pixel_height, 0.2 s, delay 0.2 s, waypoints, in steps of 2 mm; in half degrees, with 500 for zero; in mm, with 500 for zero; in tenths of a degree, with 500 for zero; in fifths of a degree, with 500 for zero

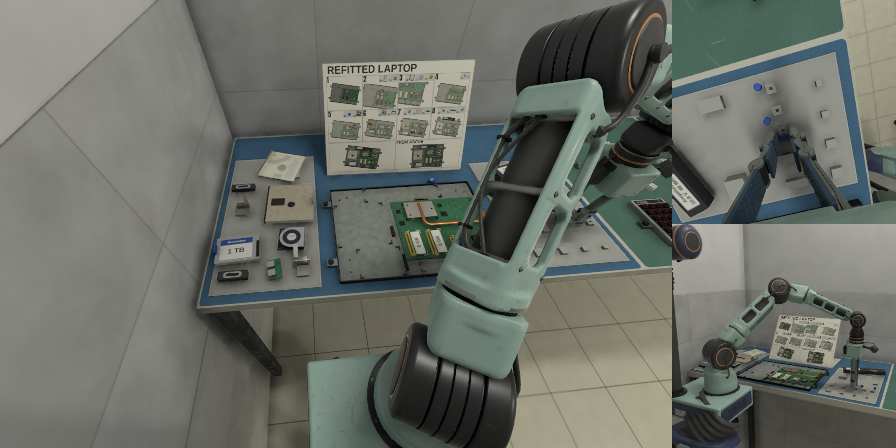R 555 515 420, 0 100 0, 9 0 -100, 20. Base. Head -6 52. Camera 1398, 0 79 62, 100 0 0

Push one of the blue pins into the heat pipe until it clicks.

R564217442500500500480 B500501500 E502498
